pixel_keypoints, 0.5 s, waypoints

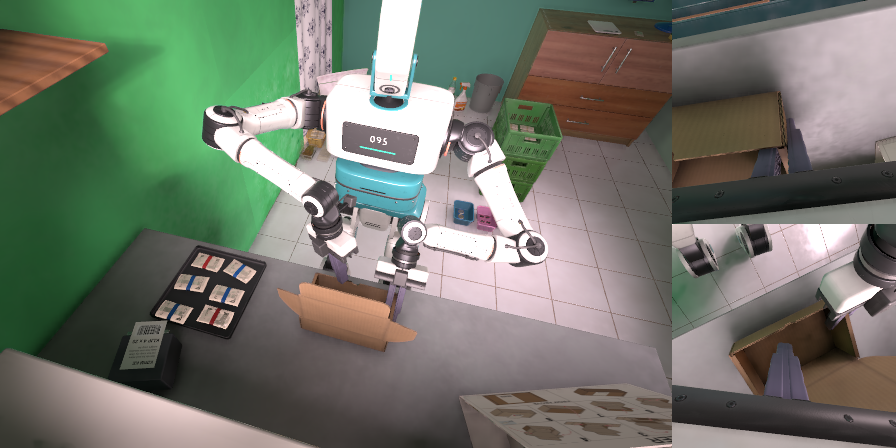R 16 138 883, 19 74 65, 64 41 -65, 0. L 143 258 912, -17 95 27, 96 22 -17, 9. Base. Camera 878, 2 -66 -75

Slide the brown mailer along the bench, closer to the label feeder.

R454512542460547558466570526 L551608462550674461532666465 B500500500
